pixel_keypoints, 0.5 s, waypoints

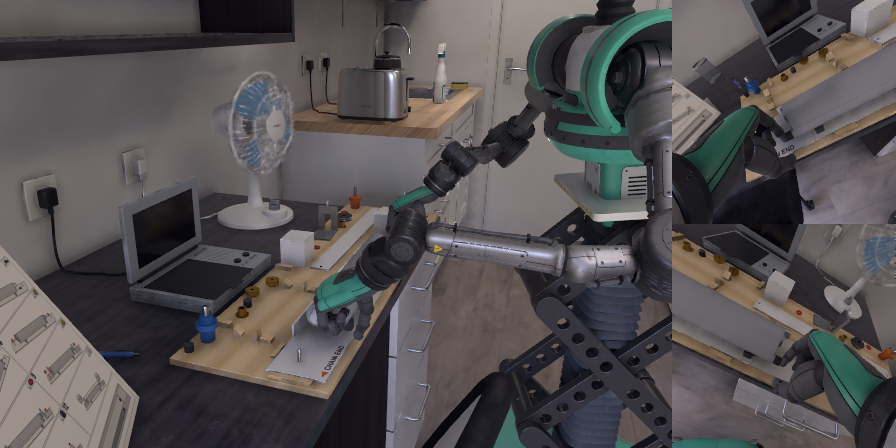R 150 44 1275, -6 99 13, -94 -10 33, 11, tips 15 27 124, 16 64 125, 6 44 74, -10 40 66, -22 39 59. L 16 169 911, 7 87 49, 94 10 -32, 12, tips 15 -27 125, 15 -65 126, 6 -44 74, -10 -41 66, -22 -39 60. Base. Camera 511, 0 -94 -33

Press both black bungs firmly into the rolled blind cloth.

R571447506573527507562524505t500500500i500500499m500500500l500500500 L503569490516664493499660492t500500500i501502499m500500499r500500499l500500500 B500500500
